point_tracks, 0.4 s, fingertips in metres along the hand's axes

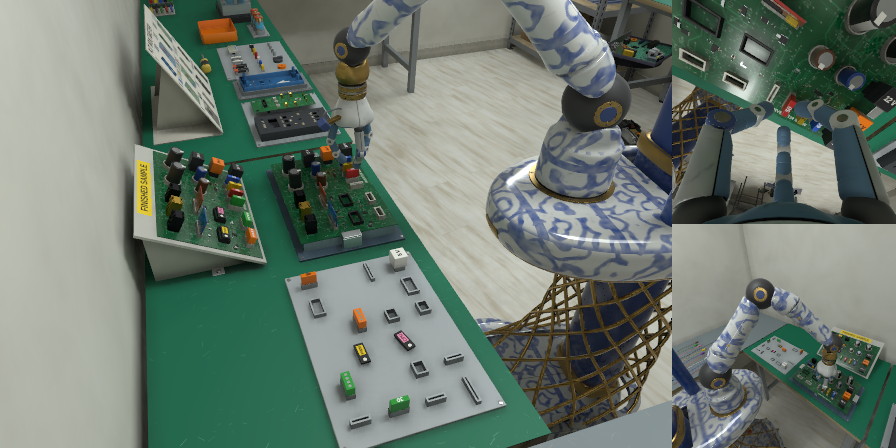R 39 -149 1165, 3 81 59, -29 -56 78, 29, tips 0 -22 147, 20 11 147, -19 11 147. Base. Camera 697, -2 -79 -62
0: (351.6, 107.3, 1.094)
1: (355.7, 162.2, 1.146)
2: (348.8, 152.3, 1.184)
3 thumb: (0.000, -0.022, 0.147)
4 index: (0.020, 0.011, 0.147)
5 middle: (-0.019, 0.011, 0.147)
base: (0.000, 0.000, 0.000)

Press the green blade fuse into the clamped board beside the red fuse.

0: (355.9, 122.6, 1.025)
1: (359.9, 180.3, 1.077)
2: (352.5, 169.0, 1.115)
4 index: (0.019, 0.012, 0.147)
5 middle: (-0.020, 0.011, 0.146)
